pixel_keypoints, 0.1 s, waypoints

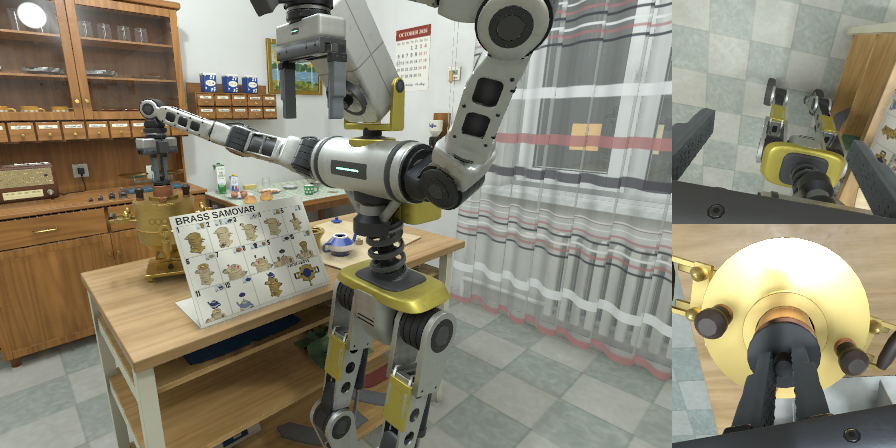R -565 -154 1282, 0 96 27, 64 -21 74, 15. L -37 -170 597, 1 96 27, -62 -20 76, 110. Base. Camera 524, -1 -96 -27

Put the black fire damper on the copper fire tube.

R321373502323431506328430497 L472198498 B500500500
